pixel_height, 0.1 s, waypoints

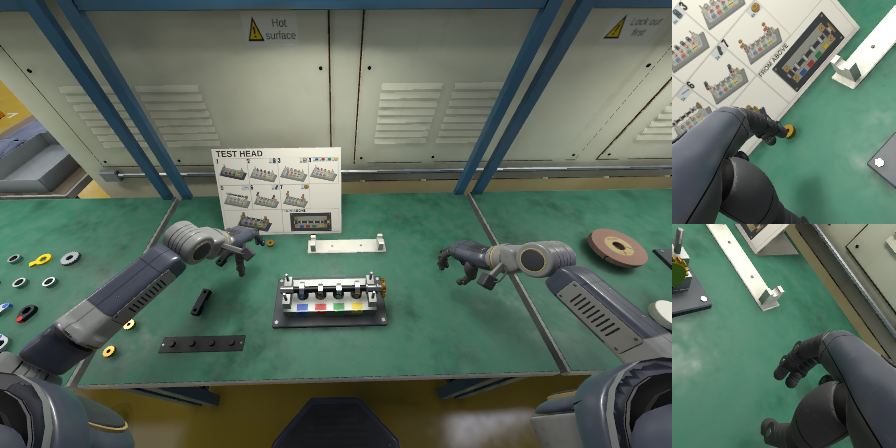R 317 597 342, -1 100 -1, -50 0 87, 39, tips 15 20 124, 24 74 125, 7 74 125, -10 40 66, -21 39 60. L -244 596 396, 0 100 0, -26 0 -96, 92, tips 15 7 124, 24 -101 126, 6 -101 125, -10 -40 66, -21 -39 60. Base. Camera 710, 0 75 66, 100 0 0

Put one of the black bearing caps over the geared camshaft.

R453272113501497499501t500500500i500500500m500500500r500500500l499500500 L230252078501508500499t500500500i500501500m500500500l500500500 B500500500
